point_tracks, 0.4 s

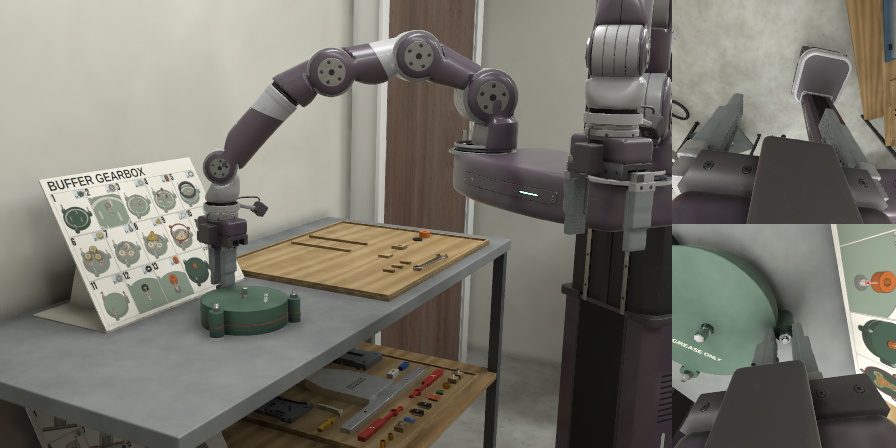R -222 108 1555, -1 98 20, -75 -14 64, 21. L 340 11 1007, -1 98 20, -42 -19 89, 94. Base. Camera 483, 1 -98 -20
0: (220.9, 217.9, 1.532)
1: (228.8, 279.8, 1.542)
2: (215.0, 276.0, 1.569)
10: (610.0, 136.9, 0.982)
11: (571.4, 223.0, 1.057)
12: (636.2, 240.8, 0.956)
base: (0.000, 0.000, 0.000)

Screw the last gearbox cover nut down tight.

0: (220.6, 217.9, 1.532)
1: (229.3, 278.1, 1.554)
2: (214.4, 277.5, 1.558)
10: (609.8, 136.9, 0.983)
11: (571.3, 223.1, 1.057)
12: (636.1, 240.8, 0.956)
